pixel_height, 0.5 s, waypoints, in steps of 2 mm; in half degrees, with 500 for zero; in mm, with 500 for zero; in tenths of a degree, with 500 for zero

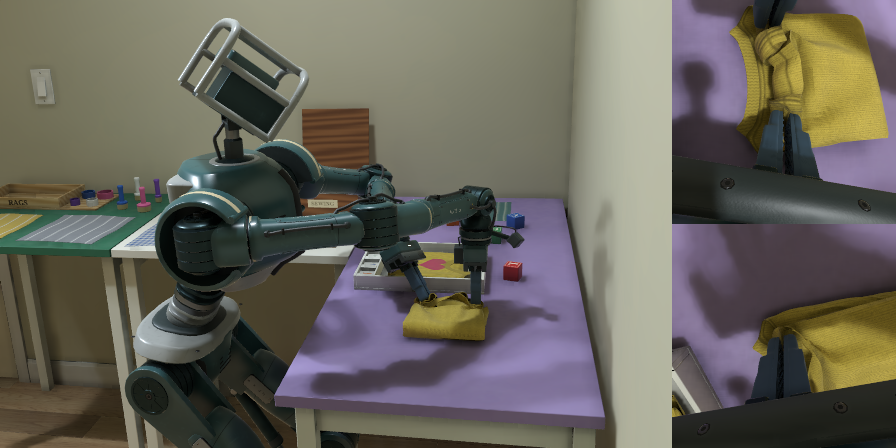R 265 683 1570, -1 100 -7, -20 -7 -98, 3. L 157 680 1592, 42 77 -48, -49 -26 -83, 5. Base. Camera 1497, -1 31 95, 100 5 0

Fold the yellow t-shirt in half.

R475298405501500501497 L423295407502500500495 B500500500
